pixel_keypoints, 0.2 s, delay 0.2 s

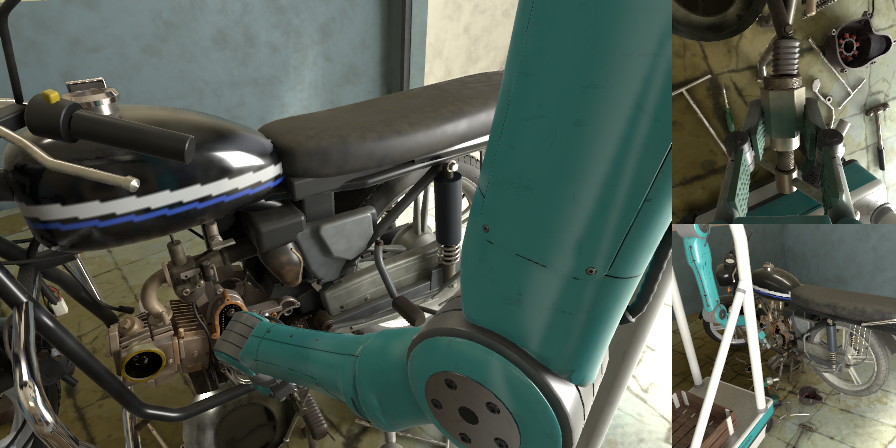R -91 307 768, 16 58 80, 81 -53 23, 29. Camera 1039, -5 -87 -49

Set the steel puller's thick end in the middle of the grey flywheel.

R403721530428749532436738521
